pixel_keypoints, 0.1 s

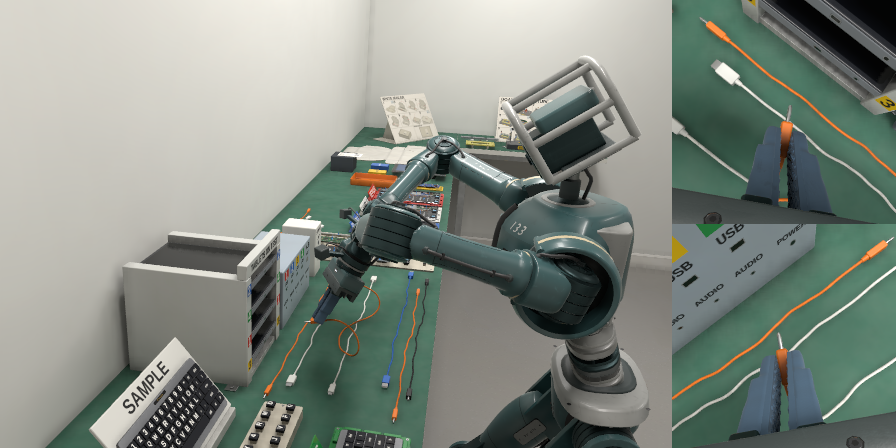R 11 126 1604, -43 71 56, 60 -24 76, 8. L -35 199 1360, -51 85 14, -25 -31 92, 8. Base. Camera 1544, 4 -95 -31

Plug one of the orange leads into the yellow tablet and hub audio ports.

R516530504492583500495579498 L503574509474635513474642518 B500500500
